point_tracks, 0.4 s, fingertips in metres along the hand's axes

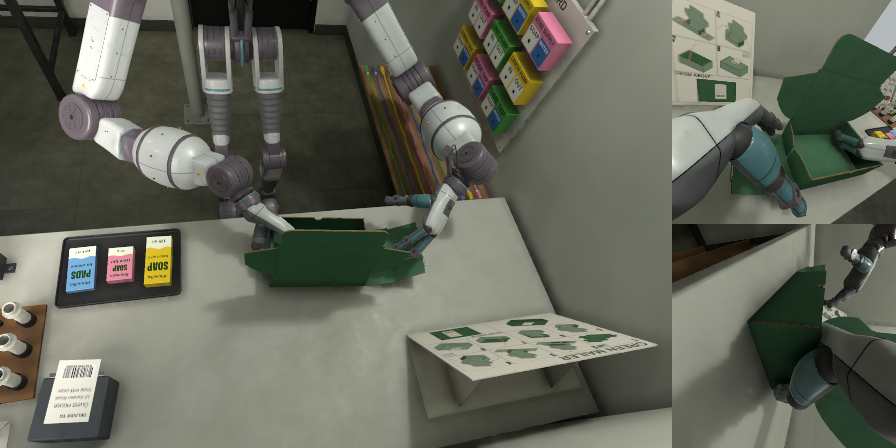R -156 113 1043, -8 99 10, 98 6 19, 19, tips 21 38 153, 30 77 155, 6 78 154. L 146 4 1066, -85 23 48, -4 -92 38, 119, tips 21 14 152, 30 -130 153, 6 -131 155. Base. Camera 1005, 16 -49 -86
0: (275.7, 220.4, 1.031)
1: (264.6, 267.9, 1.039)
2: (280.3, 268.5, 1.047)
3 thumb: (0.021, 0.038, 0.153)
4 index: (0.030, 0.077, 0.155)
5 middle: (0.006, 0.078, 0.154)
10: (437.7, 213.3, 1.009)
11: (389.9, 200.0, 1.093)
12: (394.8, 250.6, 1.040)
13 thumb: (0.021, 0.014, 0.152)
14 index: (0.030, -0.130, 0.153)
15 middle: (0.006, -0.131, 0.155)
base: (0.000, 0.000, 0.000)

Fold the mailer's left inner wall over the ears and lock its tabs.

0: (275.2, 221.5, 1.037)
1: (264.4, 269.0, 1.043)
2: (280.0, 269.5, 1.050)
5 middle: (0.006, 0.077, 0.154)
10: (443.6, 215.3, 0.995)
11: (401.1, 206.8, 1.097)
12: (399.2, 248.4, 1.036)
13 thumb: (0.021, 0.002, 0.153)
14 index: (0.030, -0.117, 0.155)
15 middle: (0.006, -0.120, 0.155)
